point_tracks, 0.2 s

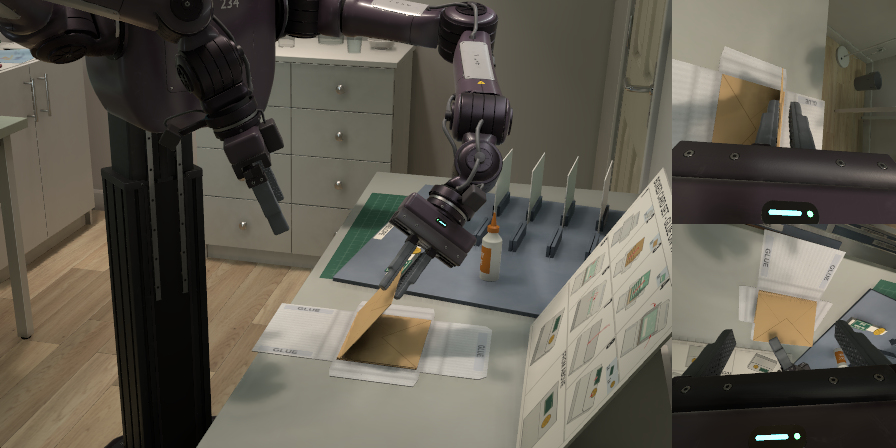R -80 -21 1169, 37 85 37, -11 -35 93, 110. L 79 85 1195, -58 79 -19, -80 -60 -5, 11. Base. Camera 600, 2 -93 -36
0: (238.2, 127.7, 1.124)
1: (277.8, 224.4, 1.108)
2: (273.1, 191.7, 1.229)
10: (441.0, 216.1, 1.217)
11: (383.5, 278.5, 1.194)
12: (401.5, 291.9, 1.196)
base: (0.000, 0.000, 0.000)

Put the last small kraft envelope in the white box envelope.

0: (238.4, 127.7, 1.124)
1: (277.9, 224.4, 1.108)
2: (273.2, 191.7, 1.229)
10: (441.1, 216.0, 1.218)
11: (379.8, 275.7, 1.194)
12: (405.3, 294.7, 1.196)
